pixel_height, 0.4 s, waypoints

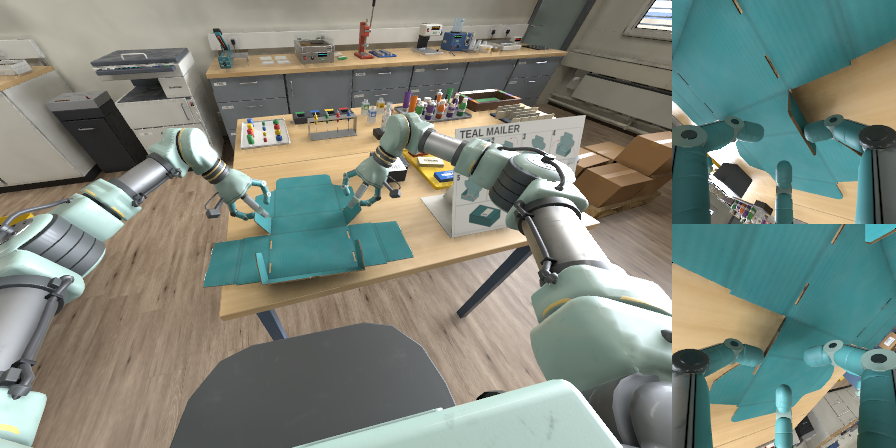R 49 443 519, -48 87 -8, -86 -49 -14, 46, tips 0 -31 132, 26 15 132, -27 15 132. L -210 443 475, 48 88 8, -86 48 -15, 46, tips 0 31 132, 26 -16 133, -27 -16 133. Base. Head -11 46. Camera 511, 0 72 69, 100 0 0

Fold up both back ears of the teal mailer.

R343201072498500515501t500499501i501500500m500500500 L271209072503500485501t500500500i500500500m500500499 B500499500
